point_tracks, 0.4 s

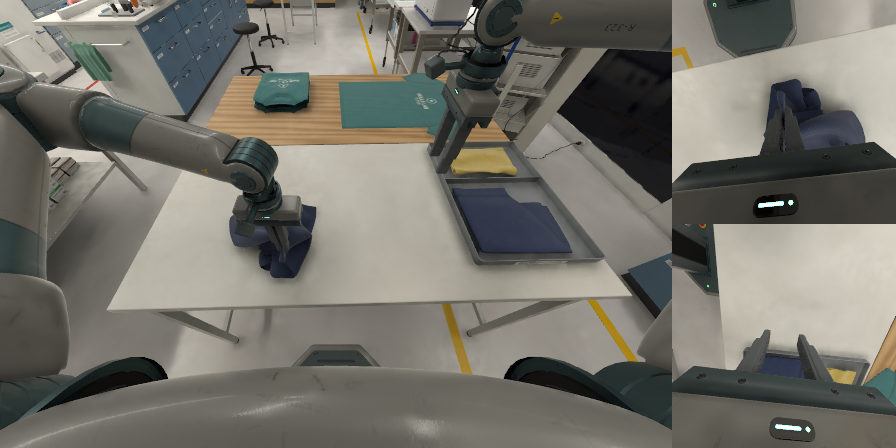R 244 -153 530, 0 58 82, 0 -82 58, 51. L -137 54 578, 0 58 82, -100 -1 1, 5. Base. Head 0 54. Camera 1432, 0 -58 -82
0: (461.3, 107.8, 0.432)
1: (442.3, 168.5, 0.509)
2: (434.4, 149.1, 0.550)
10: (270.9, 215.9, 0.480)
11: (277.0, 243.9, 0.578)
12: (286.7, 244.0, 0.578)
base: (0.000, 0.000, 0.000)
head: (0.000, 0.951)

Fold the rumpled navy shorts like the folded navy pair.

0: (472.1, 83.8, 0.397)
1: (450.0, 153.0, 0.474)
2: (440.9, 133.4, 0.515)
10: (266.2, 202.7, 0.445)
11: (274.5, 234.9, 0.543)
12: (282.7, 235.0, 0.543)
